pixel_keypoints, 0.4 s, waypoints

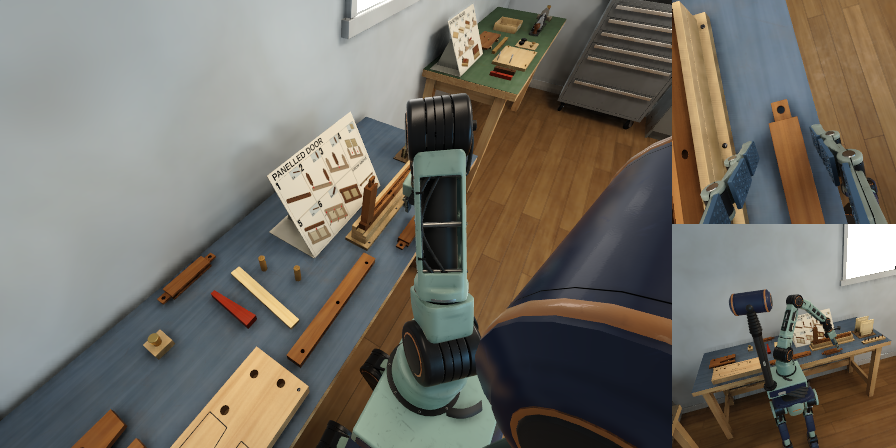R 275 -41 1073, 18 41 89, 83 42 -36, 65. Base. Camera 835, 1 -67 -74

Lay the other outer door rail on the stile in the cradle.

R583456506571476504592490507
